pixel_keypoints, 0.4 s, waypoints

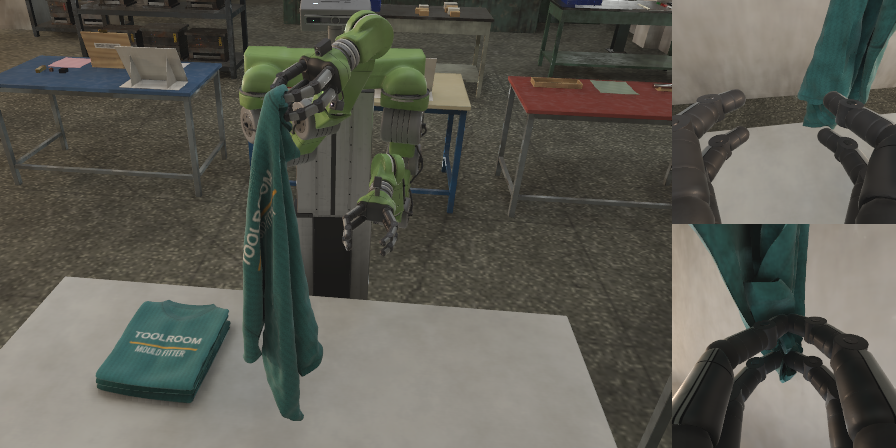R -85 -203 944, -59 64 -49, 79 33 -52, 0, tips 18 -1 147, 18 7 148, -18 7 147, -18 -8 147. L 69 43 1276, -25 73 -63, -96 -15 22, 64, tips 18 40 146, 18 -40 146, -18 -40 146, -18 40 146. Base. Camera 1160, 1 -86 -51

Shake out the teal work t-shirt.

R491268500445318500453322500t500534473i500451457m500453460r500548459 L540471501513522500546531501t500500500i500500500m500500500r500500500
